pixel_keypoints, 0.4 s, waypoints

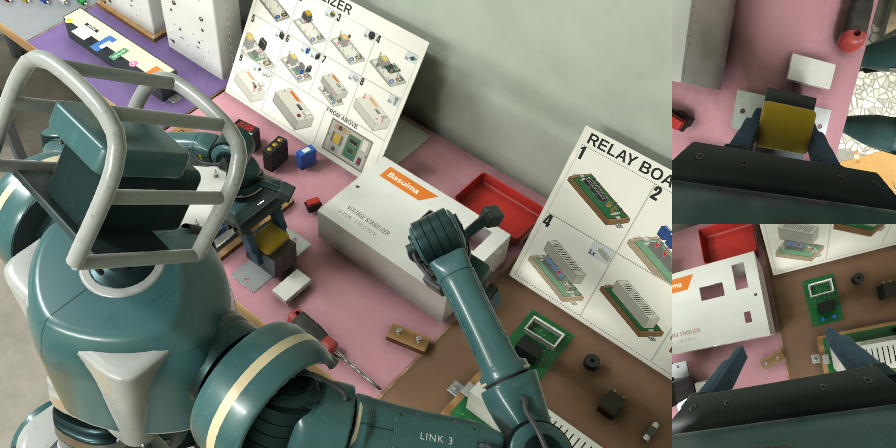R 192 90 1294, 28 35 89, 75 50 -44, 110. L -118 41 1515, 25 79 57, -67 56 -48, 56. Base. Camera 1214, 0 -65 -76

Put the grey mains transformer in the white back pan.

R610549500590553500658620500 L412446493420543495446511492
